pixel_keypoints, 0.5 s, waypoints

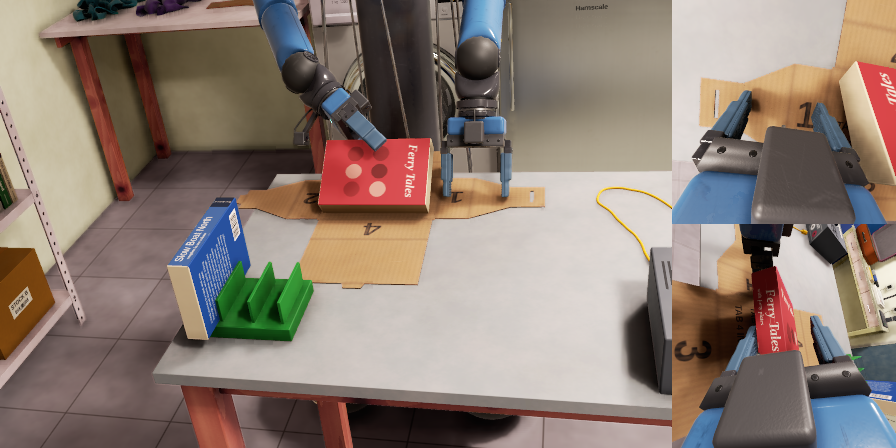R 78 -129 1405, 63 67 -38, -25 -29 -93, 72. L 240 -59 1382, 0 100 5, -96 -2 29, 88. Base. Camera 700, -13 -85 -51

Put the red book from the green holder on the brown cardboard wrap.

R501329503549407507538379501 L638348503605452505671452503 B500500500
